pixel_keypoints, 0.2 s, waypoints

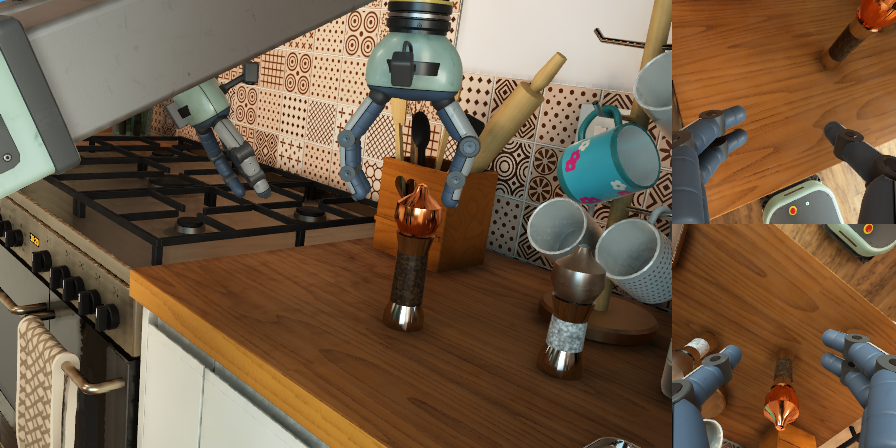R 66 -37 678, -7 96 26, -98 -12 18, 72, tips 0 -47 146, 12 41 146, -12 41 146. L -105 -51 855, 48 83 28, 35 12 -93, 69, tips 0 45 146, 12 -41 147, -12 -41 147. Camera 1225, 11 -96 -25

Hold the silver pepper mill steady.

R565248510597435525513428499t500508500i500496500m500496500 L362356502433470497425463493t500497500i500501500m500501500
